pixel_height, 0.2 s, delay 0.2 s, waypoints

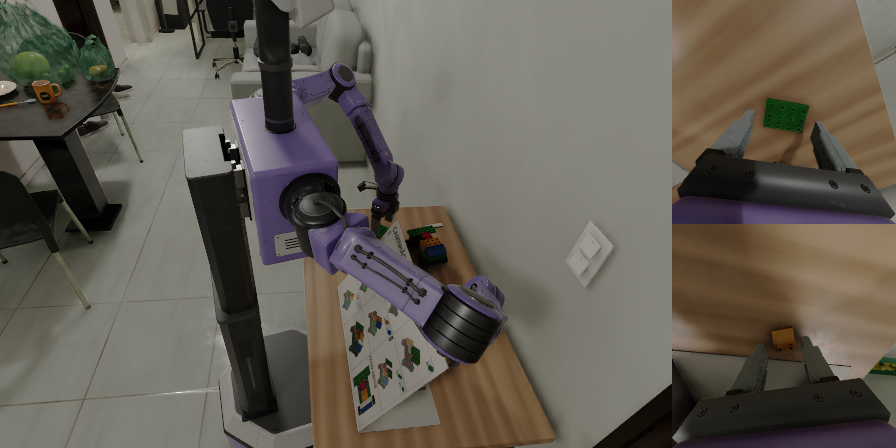R 310 888 528, -17 98 -9, 44 0 -90, 48. L 188 893 1022, 0 100 0, 61 0 80, 80. Base. Camera 934, 2 66 75, 100 -3 0

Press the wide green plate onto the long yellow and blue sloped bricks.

R447352045500501500500 L380229013500500500500 B500500501
